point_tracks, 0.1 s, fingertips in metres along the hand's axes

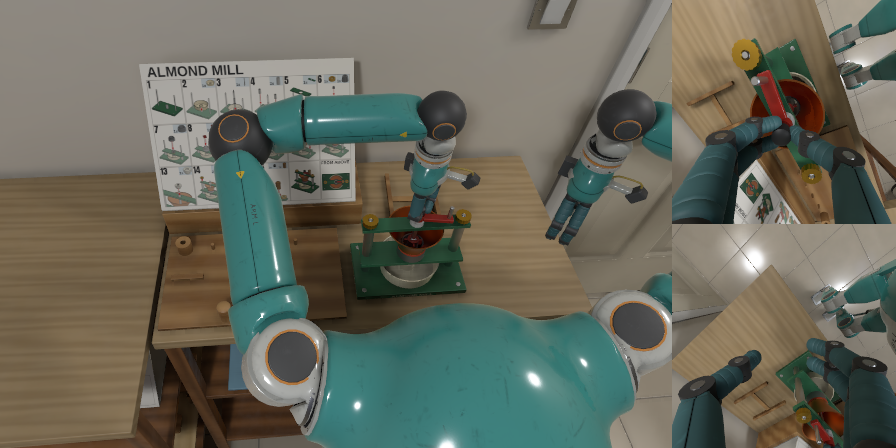R 401 -3 879, -2 64 77, -52 65 -55, 50, tips 0 -34 145, 12 33 146, -12 33 147. L 156 -26 927, 0 57 82, -42 75 -52, 6, tips 0 12 144, 12 -10 144, -12 -11 144. Base. Camera 890, 2 -64 -77
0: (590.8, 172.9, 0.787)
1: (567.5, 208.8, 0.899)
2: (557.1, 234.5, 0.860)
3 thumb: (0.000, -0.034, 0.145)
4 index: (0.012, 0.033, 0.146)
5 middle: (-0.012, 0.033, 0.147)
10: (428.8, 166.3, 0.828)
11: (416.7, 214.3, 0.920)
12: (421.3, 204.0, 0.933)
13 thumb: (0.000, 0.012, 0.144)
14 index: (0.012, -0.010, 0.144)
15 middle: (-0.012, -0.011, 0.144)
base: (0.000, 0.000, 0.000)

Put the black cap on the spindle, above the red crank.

0: (590.6, 172.4, 0.788)
1: (567.4, 208.3, 0.900)
2: (556.9, 234.1, 0.861)
5 middle: (-0.012, 0.033, 0.146)
10: (427.9, 167.7, 0.833)
11: (416.0, 214.8, 0.925)
12: (419.6, 207.1, 0.936)
13 thumb: (0.000, -0.012, 0.131)
14 index: (0.012, 0.007, 0.137)
15 middle: (-0.012, 0.006, 0.137)
